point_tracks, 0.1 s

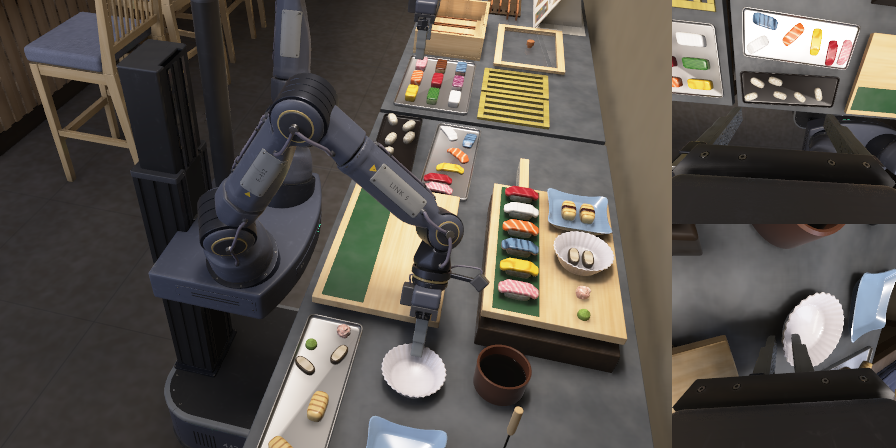R 149 224 1087, -14 97 21, -21 18 -96, 20. L 212 -437 1447, -2 76 65, -25 62 -74, 110. Base. Camera 1753, 2 -76 -65
0: (428.2, 283.3, 1.062)
1: (417.7, 341.7, 1.106)
2: (416.1, 349.9, 1.068)
10: (428.6, -7.1, 1.370)
11: (418.7, 54.1, 1.399)
12: (426.1, 32.5, 1.496)
base: (0.000, 0.000, 0.000)

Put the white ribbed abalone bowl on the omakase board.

0: (427.0, 286.2, 1.063)
1: (416.7, 344.4, 1.107)
2: (415.0, 352.7, 1.069)
10: (428.5, -7.1, 1.370)
11: (418.6, 54.1, 1.400)
12: (426.0, 32.5, 1.496)
